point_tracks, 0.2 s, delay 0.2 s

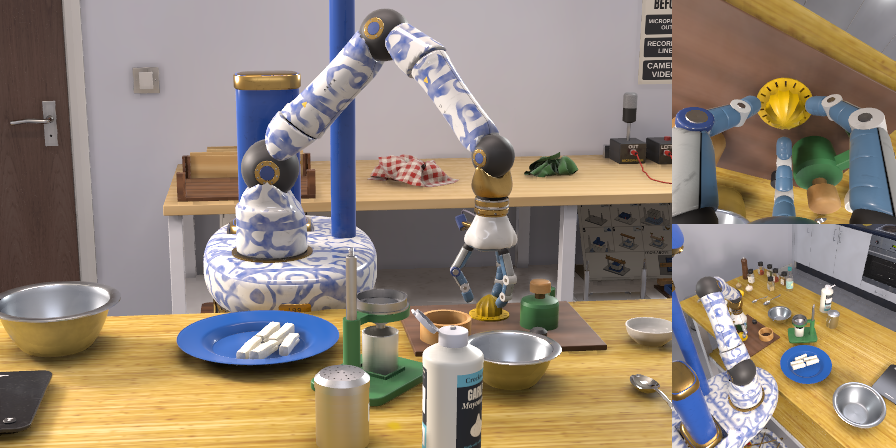R 273 126 1968, 0 97 23, 100 0 -3, 52, tips 0 -35 146, 29 16 146, -29 17 146. Base. Camera 641, -1 -97 -24
0: (490.0, 228.6, 1.940)
1: (467.8, 293.9, 1.969)
2: (508.2, 294.1, 1.967)
3: (0.000, -0.035, 0.146)
4: (0.029, 0.016, 0.146)
5: (-0.029, 0.017, 0.146)
base: (0.000, 0.000, 0.000)

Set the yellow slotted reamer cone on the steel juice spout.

0: (489.8, 236.5, 1.942)
1: (466.6, 301.5, 1.972)
2: (509.7, 301.7, 1.969)
3: (0.000, -0.037, 0.147)
4: (0.032, 0.018, 0.147)
5: (-0.032, 0.018, 0.147)
